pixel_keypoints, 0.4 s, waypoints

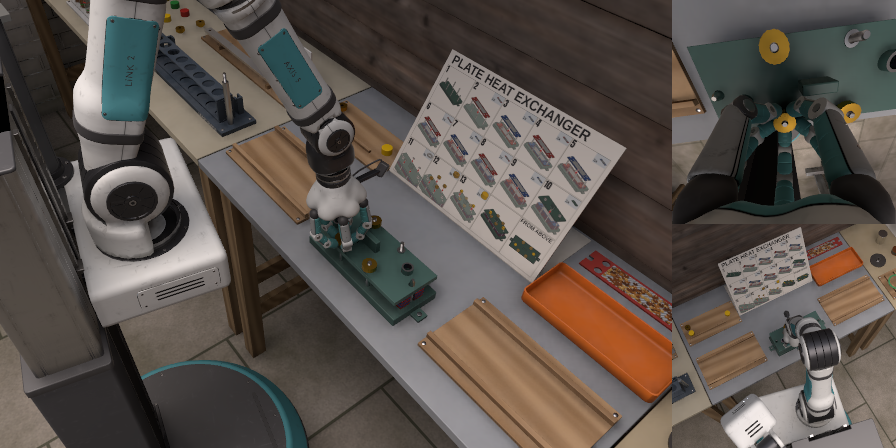R 11 24 1105, 10 69 71, -39 69 -61, 21, tips 0 -18 145, 18 -6 147, 13 14 146, -9 15 145, -17 -6 145. Base. Camera 886, 2 -70 -71

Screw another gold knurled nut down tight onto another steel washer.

R499445497510509492501522503t500500499i500499500m501500500r500501500l500501500 B500500500
